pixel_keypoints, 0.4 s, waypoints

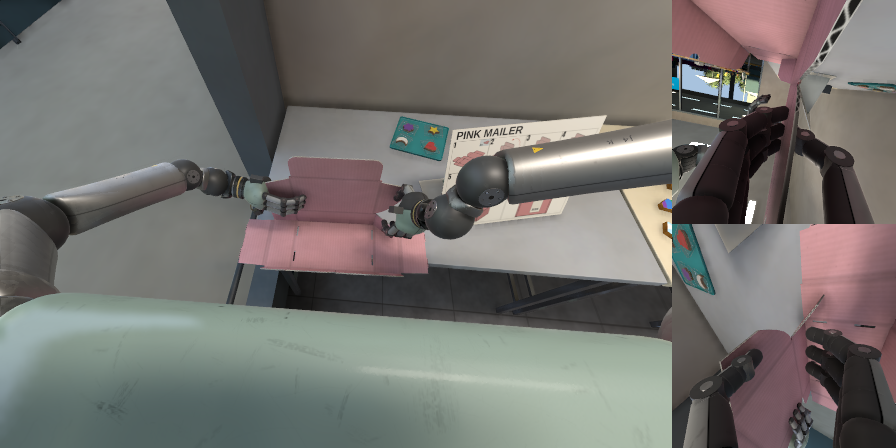R 154 -32 658, -15 -9 98, -15 99 6, 50, tips 0 -34 145, 23 33 147, 0 33 147, -23 33 146. L -100 -67 708, 98 19 10, 10 -81 58, 0, tips 0 9 144, 23 -3 144, 0 -5 146, -23 -8 147. Base. Head 4 62. Camera 726, 0 -47 -88

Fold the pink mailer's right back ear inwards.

R597501505569480507564524493t500499500i500501500m500500500r500500500 L420456515464465518462473518t500475485i500508496m500514493r500517492 B500500500 E500500
